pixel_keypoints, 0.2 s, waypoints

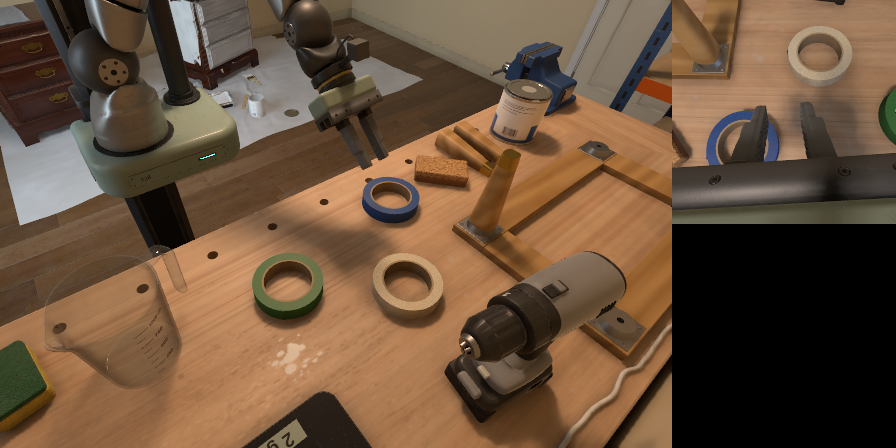R 61 -111 628, 47 87 15, -73 48 -49, 29. Camera 519, 3 -70 -71

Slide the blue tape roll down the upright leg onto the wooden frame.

R503322573545406574519427565
